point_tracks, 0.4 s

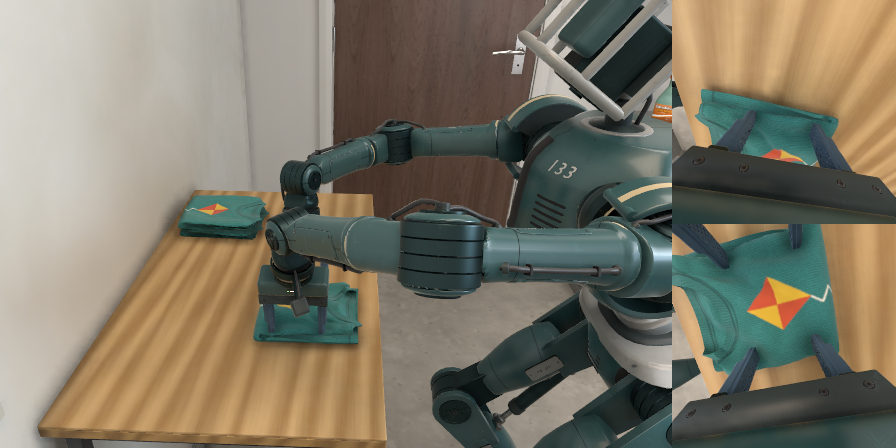R -66 116 1046, -1 96 27, -100 -2 4, 73. L -68 175 935, 0 79 62, -100 -3 3, 75. Base. Camera 1373, 1 -89 -46
0: (300.3, 223.4, 1.014)
1: (324.7, 283.7, 1.044)
2: (276.8, 282.5, 1.047)
10: (292.5, 273.5, 0.861)
11: (268.1, 323.0, 0.937)
12: (323.0, 325.0, 0.934)
base: (0.000, 0.000, 0.000)

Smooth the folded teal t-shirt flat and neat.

0: (300.2, 225.3, 1.015)
1: (324.7, 285.5, 1.045)
2: (276.8, 284.3, 1.049)
10: (292.8, 275.4, 0.864)
11: (268.3, 324.5, 0.940)
12: (323.1, 326.6, 0.937)
